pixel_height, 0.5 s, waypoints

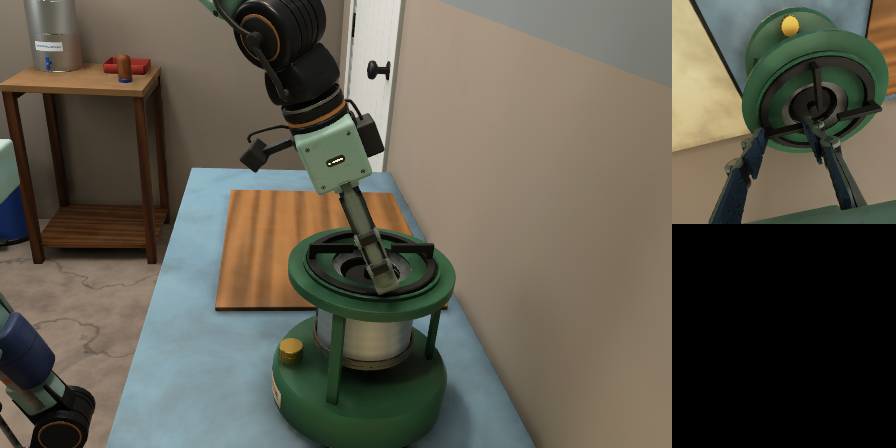R 70 329 584, 42 91 5, -13 0 99, 54. Base. Camera 568, 3 44 90, 100 -7 0

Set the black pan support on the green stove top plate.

R376260238500500500512 B500500500
